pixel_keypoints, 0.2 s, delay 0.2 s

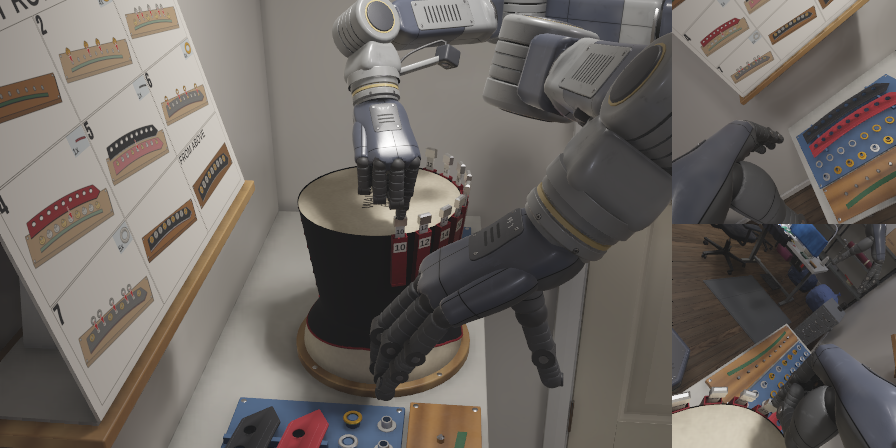R 80 -16 979, 4 89 45, 17 44 -88, 0, tips 21 44 80, 18 45 123, 6 44 74, -10 40 66, -22 39 60. L 99 107 574, 5 89 46, 99 2 -14, 96, tips 15 12 123, 21 -106 124, 4 -106 125, -13 -107 122, -28 -104 102. Base. Camera 728, -5 -89 -46

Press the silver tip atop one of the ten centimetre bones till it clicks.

R559363511559489511562499511t500500500i499506502m500500500r500499501l499500501 L633501502708720502551708502 B500500500
